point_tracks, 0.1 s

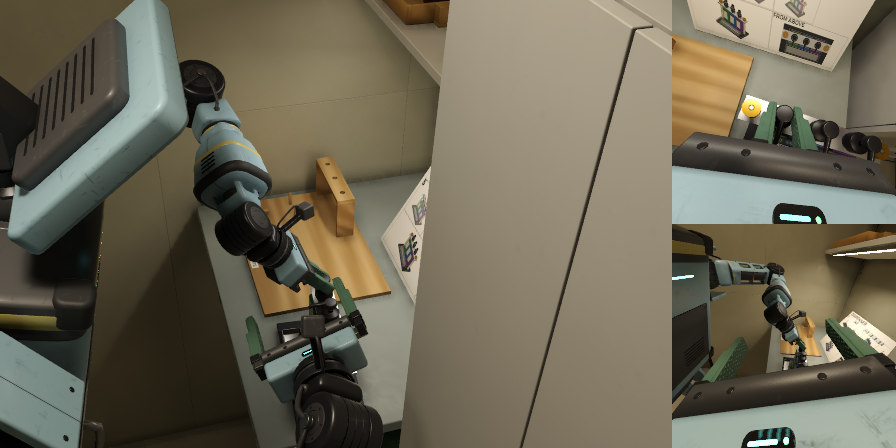R -50 107 970, -26 -53 81, 91 -41 2, 110. L -22 105 1378, 62 47 63, 32 58 -75, 21. Base. Camera 1081, 2 -80 -60
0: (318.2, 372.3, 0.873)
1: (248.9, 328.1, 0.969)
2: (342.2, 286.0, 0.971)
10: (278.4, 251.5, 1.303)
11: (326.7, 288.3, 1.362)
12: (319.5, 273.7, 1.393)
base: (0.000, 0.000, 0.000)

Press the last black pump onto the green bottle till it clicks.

0: (318.3, 371.3, 0.872)
1: (249.0, 327.2, 0.968)
2: (342.4, 284.9, 0.970)
10: (279.5, 249.5, 1.301)
11: (324.7, 283.7, 1.369)
12: (321.2, 276.5, 1.385)
